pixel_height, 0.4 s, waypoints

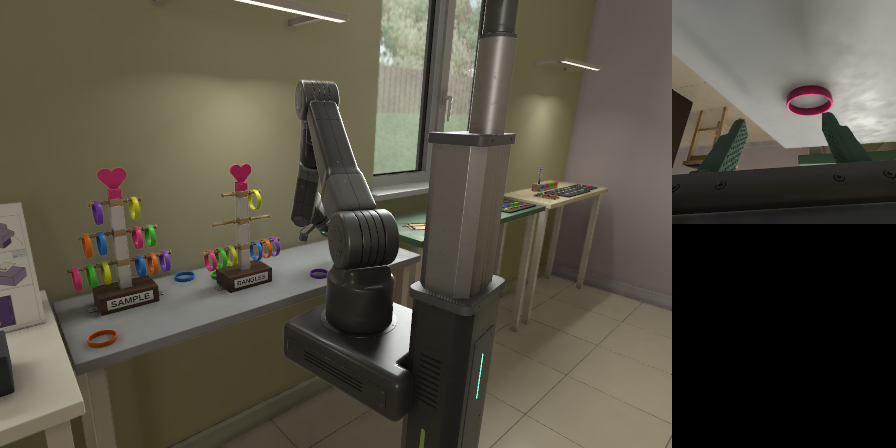R 48 460 1339, 59 77 24, -45 7 89, 76. Base. Camera 522, 1 27 96, 100 -3 0

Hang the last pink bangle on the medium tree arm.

R349245057503516515500 B500500500
